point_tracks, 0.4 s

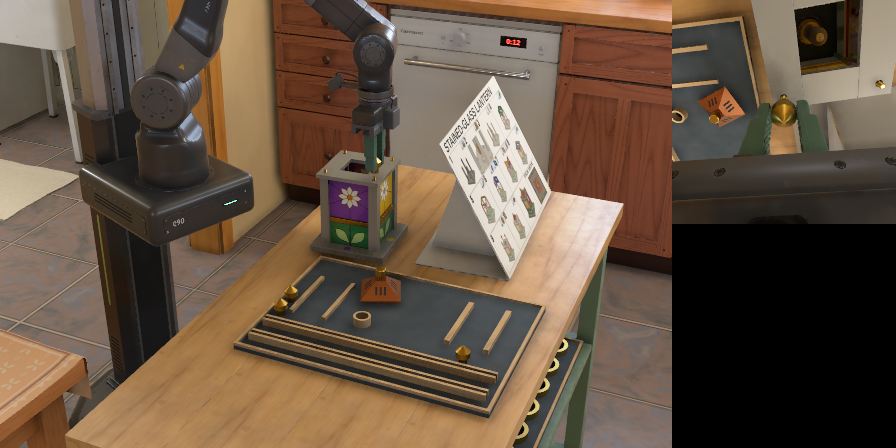R 75 -121 1873, 1 89 46, 45 -41 79, 24. Base. Camera 958, -1 -89 -46
0: (374.1, 101.3, 1.819)
1: (369.0, 164.3, 1.856)
2: (378.5, 156.1, 1.891)
base: (0.000, 0.000, 0.000)

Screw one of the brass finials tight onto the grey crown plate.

0: (374.1, 107.9, 1.825)
1: (371.5, 168.2, 1.871)
2: (376.0, 164.5, 1.887)
